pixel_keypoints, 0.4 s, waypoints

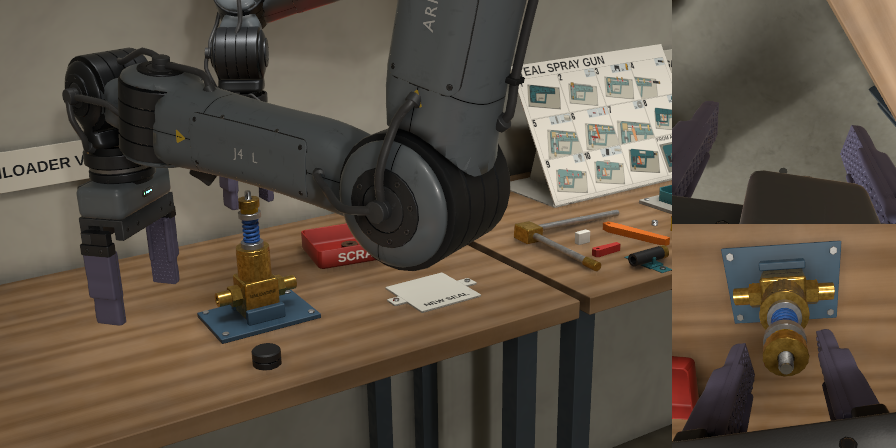R -127 -41 1284, 2 93 37, -82 22 -52, 48. L -201 68 902, 5 94 33, 34 -33 88, 94. Base. Camera 1421, -5 -94 -33

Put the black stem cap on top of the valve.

R404302483430418484389432483 L288430500 B500500500
